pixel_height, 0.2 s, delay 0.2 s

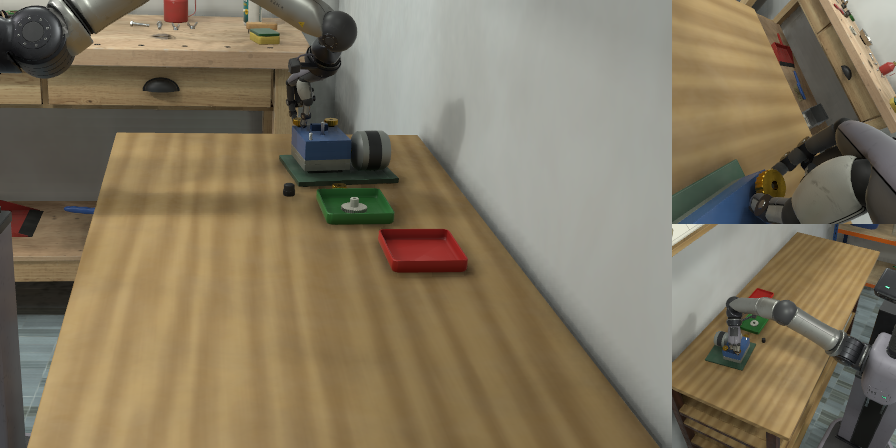R -47 459 1827, 1 100 0, -54 0 84, 11, tips 15 23 104, 13 55 105, 5 38 53, -8 36 47. Base. Camera 549, 1 34 94, 100 -4 0

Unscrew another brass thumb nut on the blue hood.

R299118090500453501489t498511497i501489497m500500500r500500500 B500500500
